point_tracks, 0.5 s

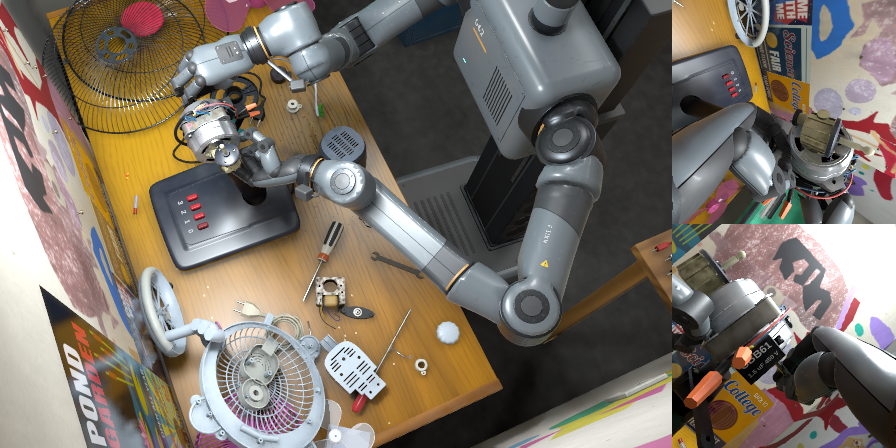R -256 -219 1152, -66 39 64, -63 18 -76, 0, tips 15 45 121, 24 50 124, 6 49 121, -14 43 56. L -175 -148 1147, -68 -73 -6, 56 -46 -69, 2, tips 18 -32 108, 25 -56 108, 6 -45 64, -13 -41 58. Base. Camera 1384, 4 -38 -93
0: (225.6, 58.6, 1.075)
1: (191.7, 96.2, 1.160)
2: (182.5, 96.6, 1.145)
3: (0.015, 0.045, 0.121)
4: (0.024, 0.050, 0.124)
5: (0.006, 0.049, 0.121)
6: (-0.014, 0.043, 0.056)
10: (281.2, 188.0, 1.155)
11: (236.5, 133.4, 1.140)
12: (230.7, 140.4, 1.155)
13: (0.018, -0.032, 0.108)
14: (0.025, -0.056, 0.108)
15: (0.006, -0.045, 0.064)
16: (-0.013, -0.041, 0.058)
base: (0.000, 0.000, 0.000)

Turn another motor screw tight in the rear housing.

0: (226.3, 58.0, 1.074)
1: (192.4, 95.6, 1.158)
2: (183.1, 96.1, 1.143)
3: (0.022, 0.072, 0.106)
4: (0.023, 0.032, 0.115)
5: (0.006, 0.041, 0.116)
6: (-0.013, 0.043, 0.057)
10: (290.5, 178.9, 1.153)
11: (236.7, 132.9, 1.136)
12: (233.6, 139.8, 1.157)
13: (0.018, -0.032, 0.107)
14: (0.025, -0.061, 0.109)
15: (0.006, -0.044, 0.074)
16: (-0.013, -0.040, 0.067)
